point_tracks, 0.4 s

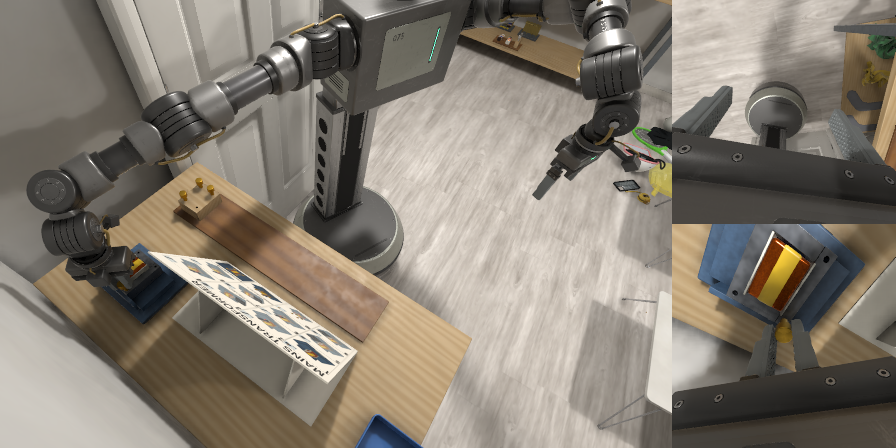R -491 136 840, -7 57 82, 98 -10 15, 19. L 516 -94 866, -7 57 82, -84 42 -36, 110. Base. Camera 901, 7 -57 -82
0: (95.5, 256.5, 0.741)
1: (111.0, 283.4, 0.837)
2: (129.1, 281.4, 0.843)
10: (586.2, 145.1, 0.768)
11: (536.6, 193.7, 0.843)
12: (571.1, 172.8, 0.890)
base: (0.000, 0.000, 0.000)

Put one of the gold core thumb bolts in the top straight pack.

0: (96.6, 257.1, 0.745)
1: (116.5, 282.5, 0.843)
2: (125.4, 283.1, 0.843)
10: (586.4, 144.9, 0.768)
11: (536.8, 193.5, 0.843)
12: (571.2, 172.6, 0.889)
